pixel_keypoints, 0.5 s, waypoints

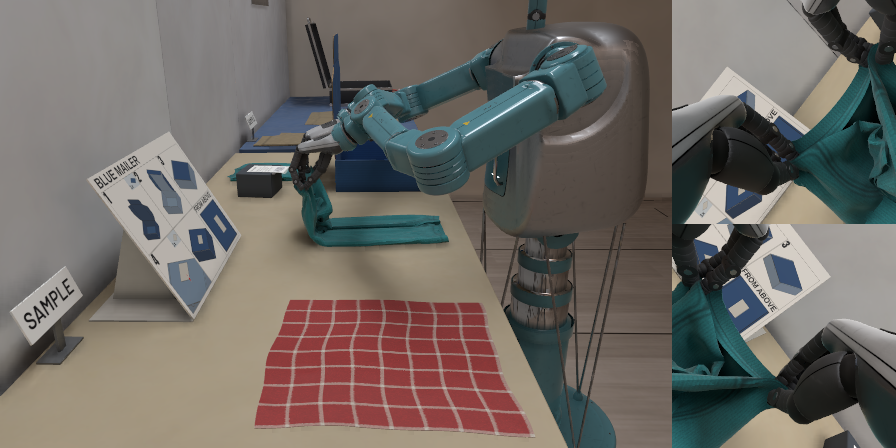R -61 -138 1443, -27 90 34, -94 -17 -29, 0, tips 14 41 123, 17 56 125, 4 54 124. L -70 -90 1308, -27 90 34, 92 35 -20, 0, tips 14 -45 123, 22 -53 125, 3 -51 124. Base. Camera 503, -2 -94 -34

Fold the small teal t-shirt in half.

R512328492496396492489392491t504525488i503482492m501492496 L510343491492418490485413490t505476488i497519491m501507496 B500500500
